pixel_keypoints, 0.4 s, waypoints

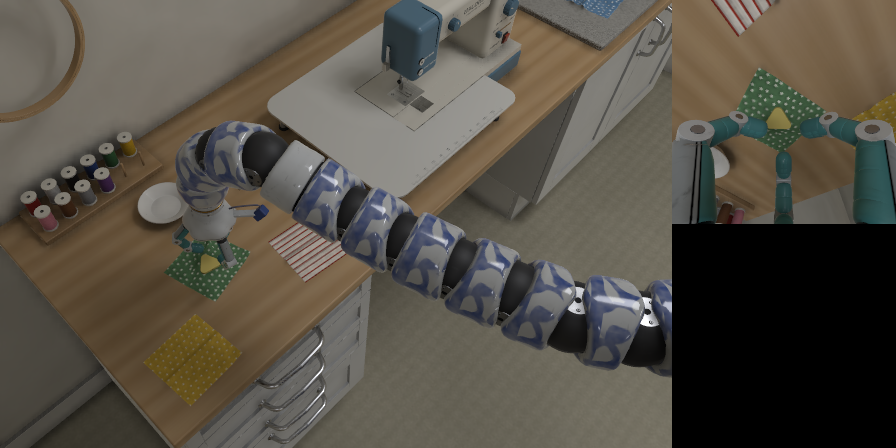R -226 49 1201, -6 56 82, -42 74 -53, 38, tips 0 -27 132, 23 13 132, -24 13 132. Camera 1076, 0 -58 -81

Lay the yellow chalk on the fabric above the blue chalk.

R378463463395507464381539466t500501500i500500500m500500500
